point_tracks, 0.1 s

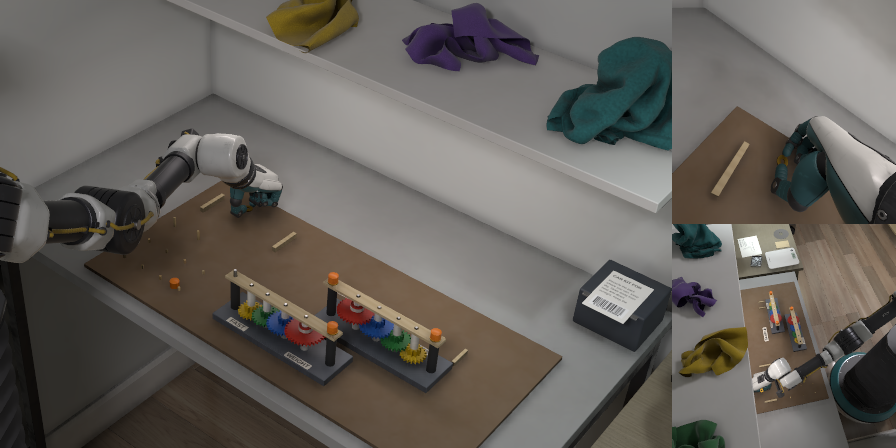R -165 -25 2130, -13 75 65, 63 -44 64, 5, tips 18 32 107, 18 60 108, 7 44 67, -10 40 60, -21 40 55. Base. Camera 1263, 5 -80 -60
0: (253.6, 160.3, 2.052)
1: (243.8, 212.9, 2.122)
2: (252.7, 207.3, 2.138)
3: (0.018, 0.032, 0.107)
4: (0.018, 0.060, 0.108)
5: (0.007, 0.044, 0.067)
6: (-0.010, 0.040, 0.060)
7: (-0.021, 0.040, 0.055)
base: (0.000, 0.000, 0.000)

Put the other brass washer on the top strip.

0: (254.4, 156.8, 2.043)
1: (244.9, 209.0, 2.114)
2: (252.1, 204.6, 2.127)
3: (0.018, 0.035, 0.105)
4: (0.019, 0.054, 0.106)
5: (0.007, 0.044, 0.064)
6: (-0.010, 0.041, 0.057)
7: (-0.021, 0.041, 0.053)
